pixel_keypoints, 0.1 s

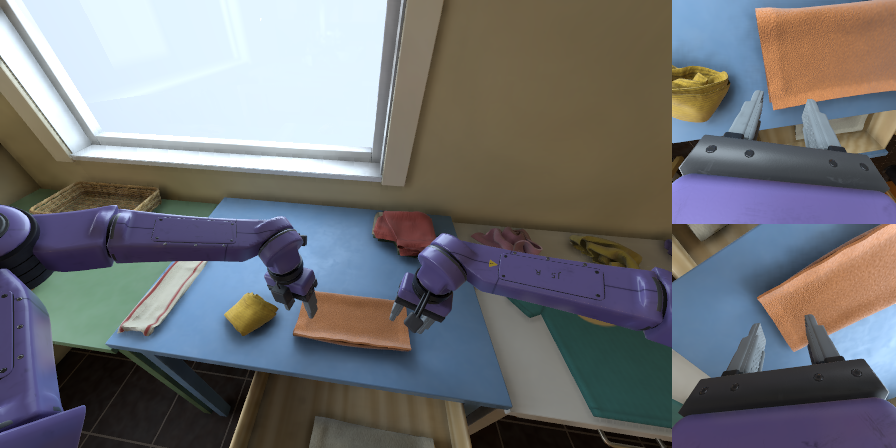R 161 213 558, -12 72 68, -91 -36 22, 52. L -82 192 582, 12 77 63, 91 17 -38, 52. Base. Head 9 41. Camera 1452, 0 -75 -66

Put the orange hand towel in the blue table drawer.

R589592532584642536554629516 L453569528480619535452615517
